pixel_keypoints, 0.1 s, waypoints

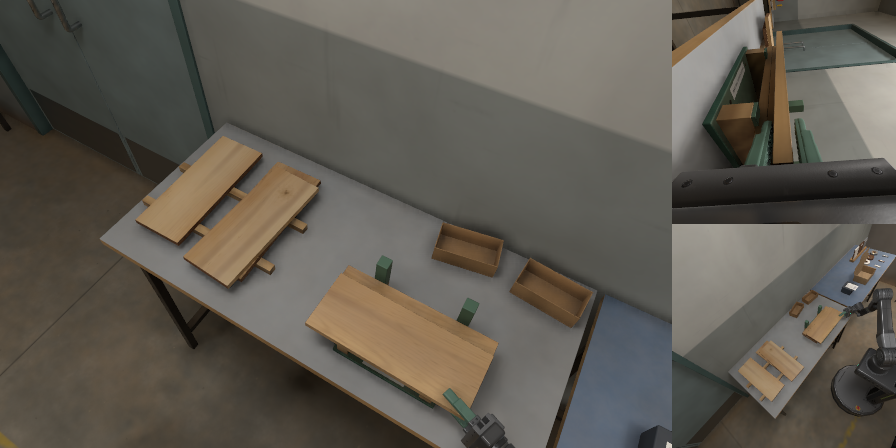R 239 369 1033, -60 -64 47, 0 -59 -80, 24. Base. Camera 1148, 0 -59 -80

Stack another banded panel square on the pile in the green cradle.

R654830499609762501614752495
